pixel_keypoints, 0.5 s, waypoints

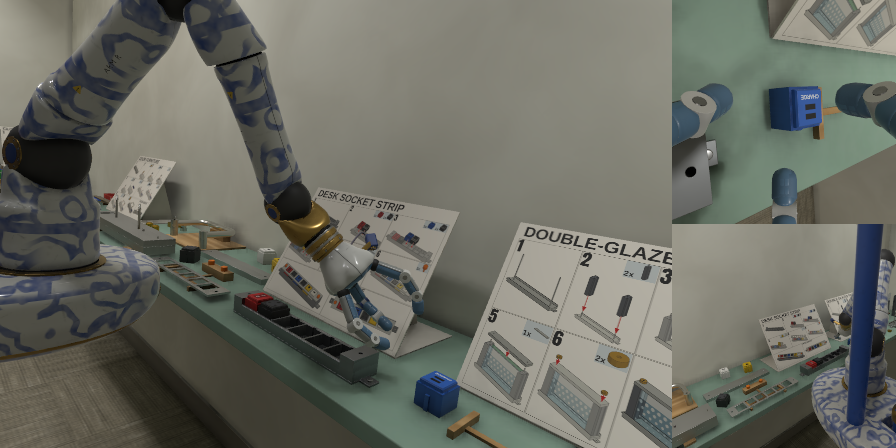R 90 155 661, 66 75 -3, 20 -22 -95, 70, tips 0 -43 146, 37 21 146, -37 22 146. Base. Camera 338, 10 -98 -15

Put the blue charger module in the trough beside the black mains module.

R554570510601672437591668431t500501500i499500500m500500500 B500500500
